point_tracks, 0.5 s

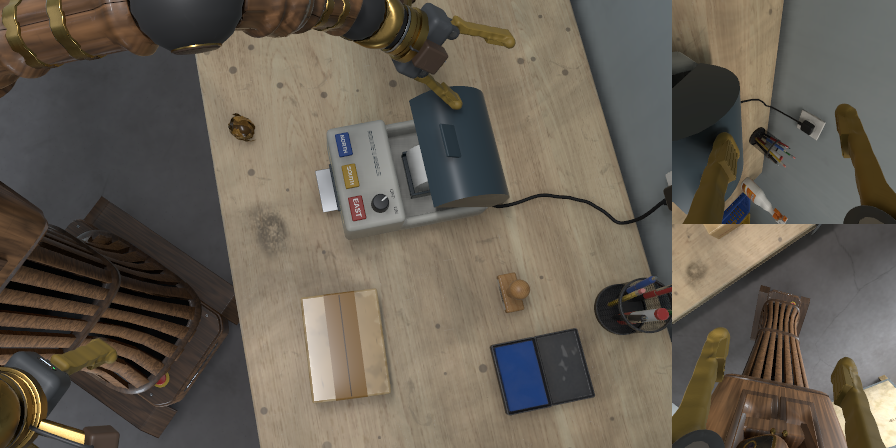R -266 174 629, -1 20 98, -56 81 -17, 100. L 197 -214 888, 83 23 51, 53 -64 -56, 95. Camera 1948, 0 -20 -98
0: (2.5, 410.3, 0.511)
1: (101.5, 348.3, 0.639)
2: (24.5, 453.4, 0.618)
10: (410.5, 35.9, 0.826)
11: (504.8, 35.4, 0.856)
12: (450.5, 99.7, 0.921)

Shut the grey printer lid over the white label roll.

0: (2.2, 410.2, 0.511)
1: (101.5, 348.1, 0.639)
2: (24.6, 453.2, 0.618)
10: (360.4, 64.2, 0.879)
11: (450.8, 63.5, 0.909)
12: (402.6, 122.1, 0.974)
